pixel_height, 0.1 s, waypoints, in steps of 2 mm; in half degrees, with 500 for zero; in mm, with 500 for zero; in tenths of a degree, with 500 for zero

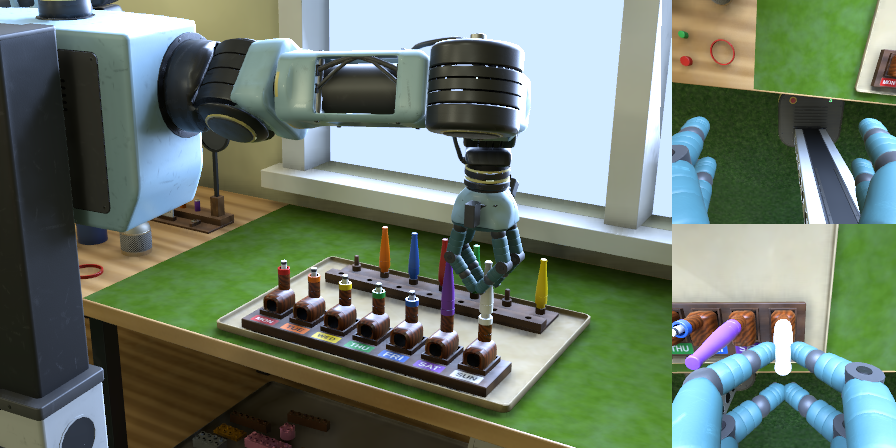R 197 506 1210, 0 100 0, 84 0 -54, 7, tips 19 -12 130, 19 11 131, -19 6 129, -19 -6 129. L -359 352 1479, 0 100 0, 89 0 -46, 112, tips 19 66 131, 19 -66 131, -19 -66 131, -19 66 131. Base. Camera 1439, 0 33 94, 100 1 0

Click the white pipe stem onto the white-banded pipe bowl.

R481282465500501500493t500507497i500488495m500493497r500507497 L109126544500500500500 B500499500
